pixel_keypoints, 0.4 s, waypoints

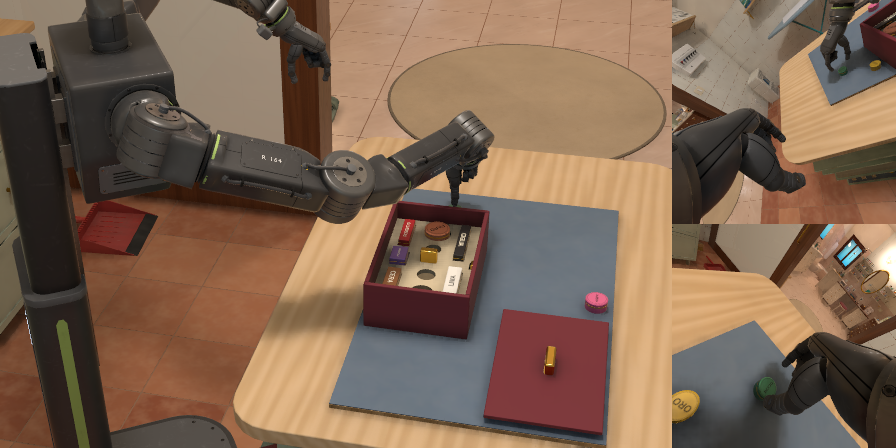R 226 -61 2142, 2 84 54, 2 -54 84, 29, tips 13 11 105, 12 68 106, 5 37 62, -8 34 55, -18 33 50. L -52 -295 2239, 2 84 54, -99 8 -9, 32, tips 13 -8 104, 12 -70 106, 5 -37 62, -9 -34 55, -18 -33 50. Base. Camera 1180, -2 -84 -54

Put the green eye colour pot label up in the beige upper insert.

R618393508617484507615462509t500500500i500500500m500500500r500500500l500500500 L471196500461281500484279500t500501500i500500500m500500500r500500499l500500500 B500500500
